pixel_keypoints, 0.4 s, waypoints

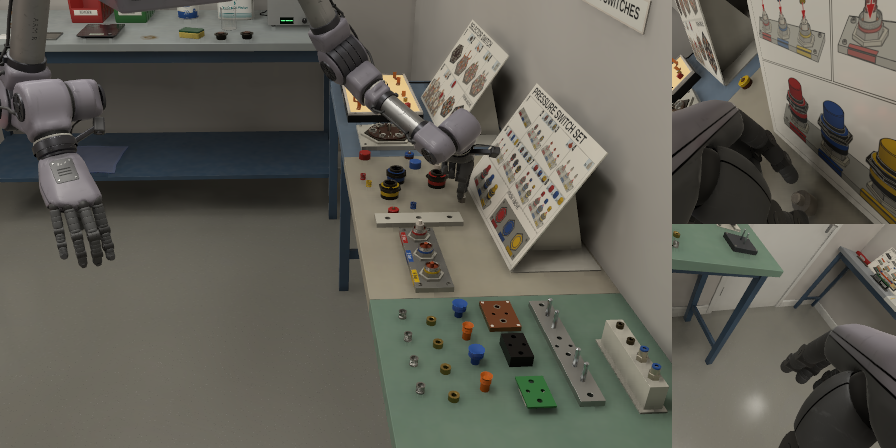R -389 24 1114, -1 87 49, 56 41 -72, 96, tips 15 -12 123, 26 105 124, 5 106 125, -16 106 122, -40 102 103. L 304 -82 1702, -2 87 49, -24 47 -85, 12, tips 15 -28 125, 22 -65 126, 5 -43 74, -11 -40 66, -27 -38 59. Base. Camera 781, 1 -87 -49

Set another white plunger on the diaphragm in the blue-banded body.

R244418500245498500268545500t500500500i500500500m500500500r500500500l500500500 L628387503622458506623452500t500492500i499511500m500500500r500500500l500500500 B500500500
